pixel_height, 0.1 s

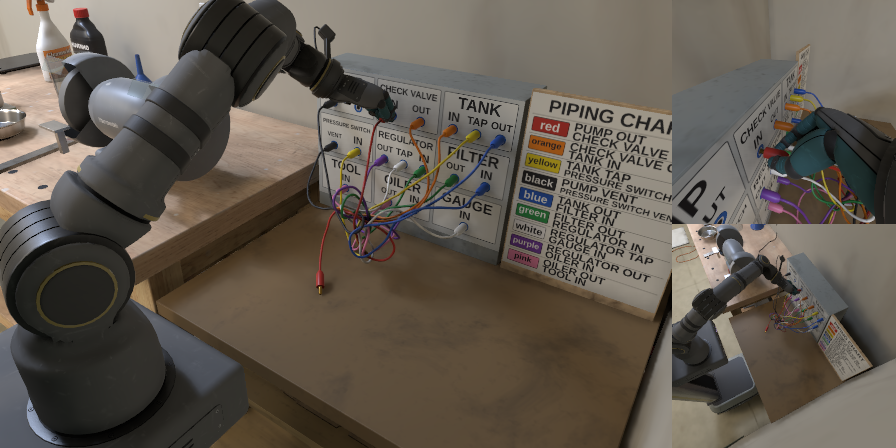R 83 313 892, 45 72 53, 76 0 -65, 2, tips 12 28 104, 13 49 106, 6 38 53. Base. Camera 550, 0 51 86, 100 1 0

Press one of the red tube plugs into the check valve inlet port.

R386114238500506500498t504521492i504480491 B500500500
